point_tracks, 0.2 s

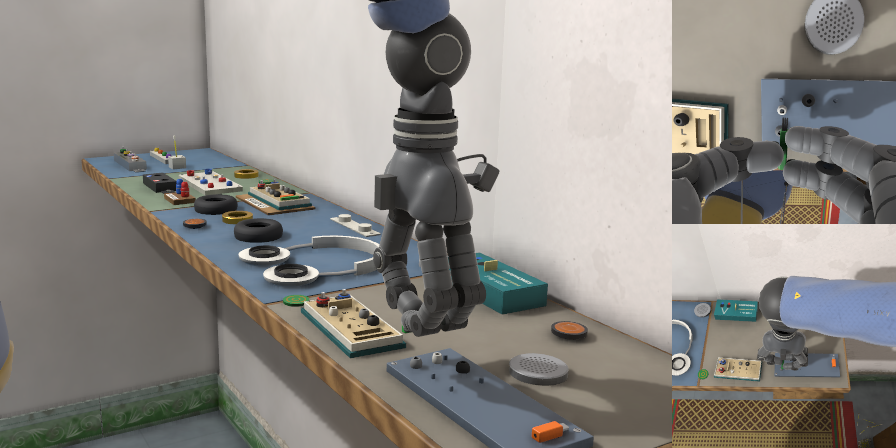R 83 98 798, 0 97 26, 43 24 -87, 0, tips 0 -12 159, 15 10 160, -15 10 160. Camera 361, 0 -97 -26
0: (422.1, 204.4, 0.767)
1: (413.2, 318.3, 0.807)
2: (423.6, 325.3, 0.789)
3: (0.000, -0.012, 0.159)
4: (0.015, 0.010, 0.160)
5: (-0.015, 0.010, 0.160)

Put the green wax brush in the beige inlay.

0: (390.3, 196.8, 0.806)
1: (383.3, 305.3, 0.847)
2: (392.3, 311.8, 0.830)
3: (0.000, -0.007, 0.156)
4: (0.015, 0.007, 0.158)
5: (-0.015, 0.007, 0.158)
